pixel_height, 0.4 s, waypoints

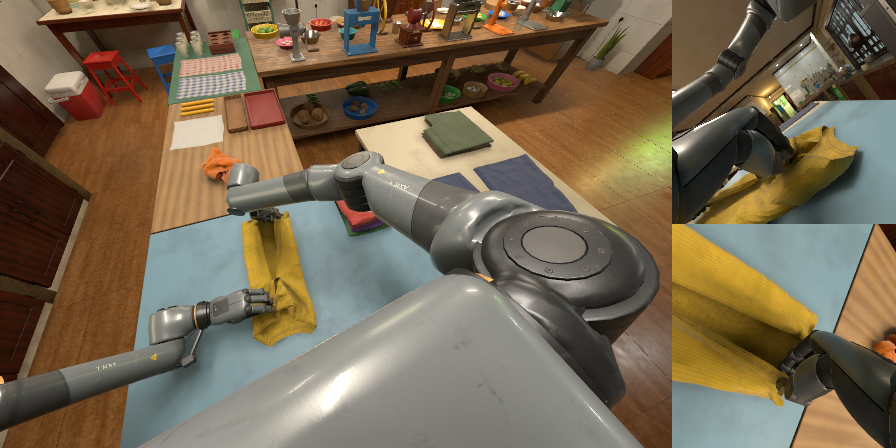R -212 653 462, 61 77 21, -79 61 6, 0, tips 16 43 121, 24 57 125, 6 57 125, -13 52 121. L -191 644 145, 62 76 20, -71 65 -28, 0, tips 17 -49 119, 24 -55 125, 6 -54 124, -13 -52 121. Base. Camera 688, 0 83 55, 100 0 0

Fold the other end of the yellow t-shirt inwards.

R273216040500500500519t501483502i501508499m500509500r498514500 L262309048500500500517t500522505i501491500m500489501r498487500 B500500500
